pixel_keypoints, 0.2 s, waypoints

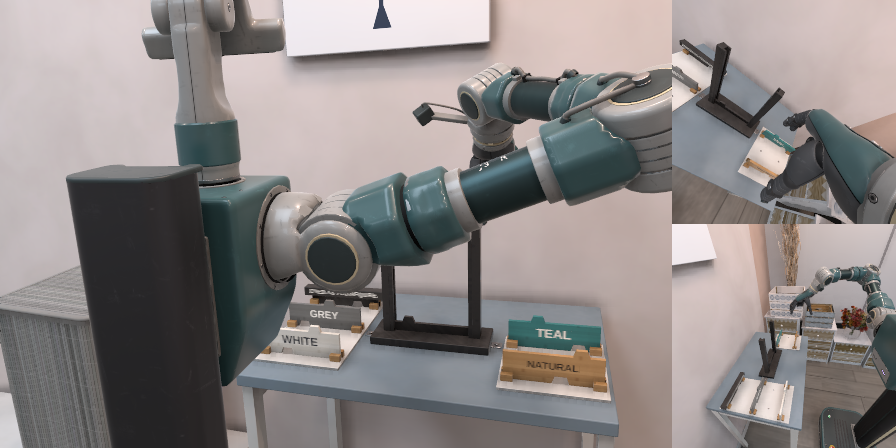R 253 -24 1009, 6 97 24, 33 -25 91, 96, tips 15 -12 123, 24 105 124, 6 106 125, -10 40 66, -21 39 60. Base. Camera 1371, -6 -97 -24

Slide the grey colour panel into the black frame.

R648370500644490500651466500t500500500i500500500m499500500r500500501l501500500 B505523550
